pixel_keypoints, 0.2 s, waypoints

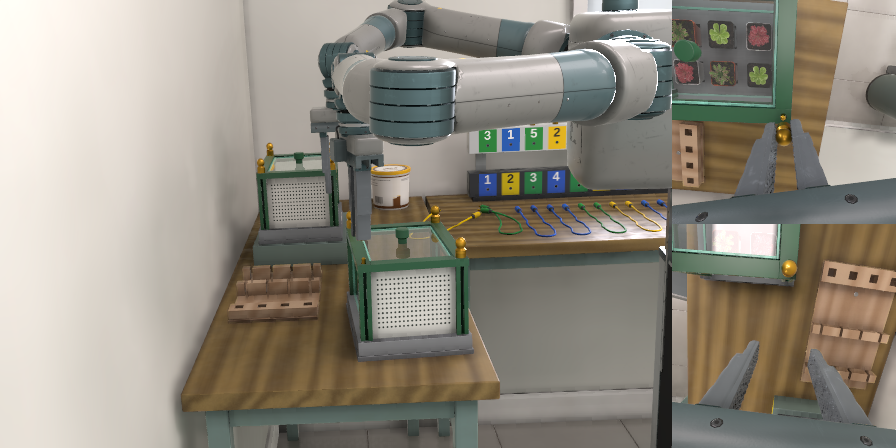R 20 -79 1697, 5 97 25, -100 5 3, 60. L 42 11 1367, 4 97 24, 25 23 -94, 17. Base. Camera 586, -5 -97 -25

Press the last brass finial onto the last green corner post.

R506357500529441500488444500 L523404500527510506524507494 B500501500
